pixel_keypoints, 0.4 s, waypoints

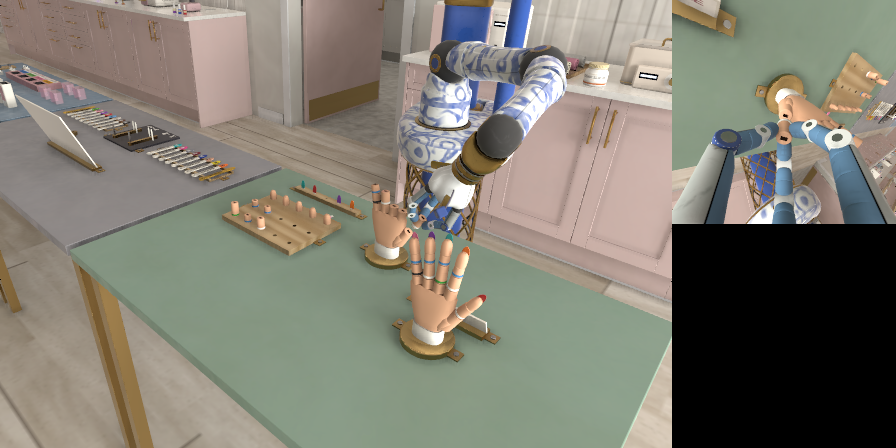R 180 -13 1031, -39 54 75, -49 -81 33, 13, tips 0 -15 146, 14 7 146, -11 7 146. Base. Camera 622, 2 -87 -49

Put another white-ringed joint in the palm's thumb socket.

R614440507584498508580487505t501511495i483487488m509498496 B500500500
